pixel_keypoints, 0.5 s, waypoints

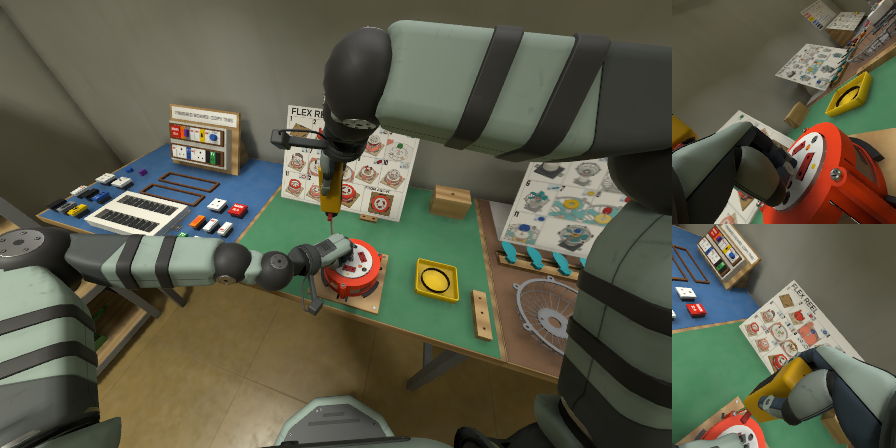R -17 -81 446, -16 69 71, 4 -71 70, 35, tips 17 17 104, 17 66 105, 3 65 105, -12 63 101. L 33 83 540, 41 36 84, -67 74 1, 0, tips 18 -37 68, 15 -40 104, 5 -36 62, -9 -34 56. Base. Camera 521, 0 -69 -72

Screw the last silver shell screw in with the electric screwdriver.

R501351513492450523493432499t500538483i500477494m500489497r501493499 L491531516509557513515549513t500500500i500504498m500500500r500500500 B500500500
